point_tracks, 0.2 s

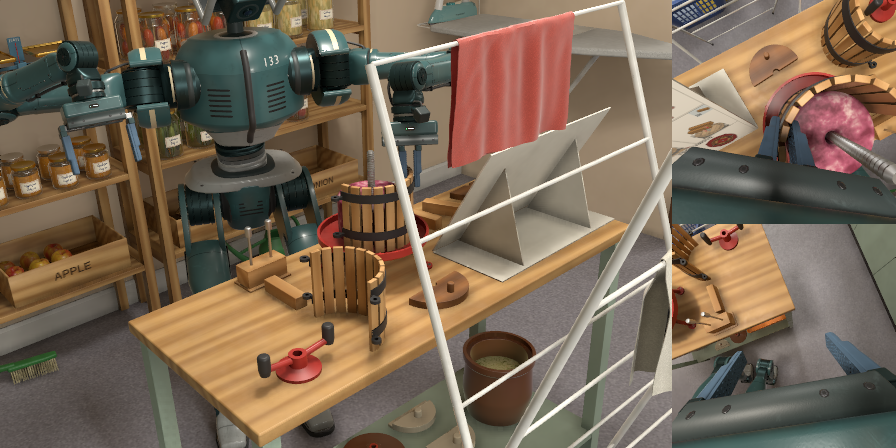R -445 -121 1462, 25 97 6, -86 25 -44, 110. L 152 -87 1530, 4 99 13, -100 4 3, 14. Base. Camera 768, -5 -91 -42
0: (89.0, 100.7, 1.455)
1: (138.4, 153.8, 1.491)
2: (71.9, 168.2, 1.433)
10: (407.9, 120.9, 1.515)
11: (401.3, 180.7, 1.531)
12: (418.1, 180.0, 1.530)
base: (0.000, 0.000, 0.000)

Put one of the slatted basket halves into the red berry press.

0: (89.0, 100.7, 1.455)
1: (138.5, 153.8, 1.491)
2: (71.9, 168.2, 1.433)
10: (408.1, 121.1, 1.515)
11: (398.4, 181.0, 1.531)
12: (421.1, 180.1, 1.530)
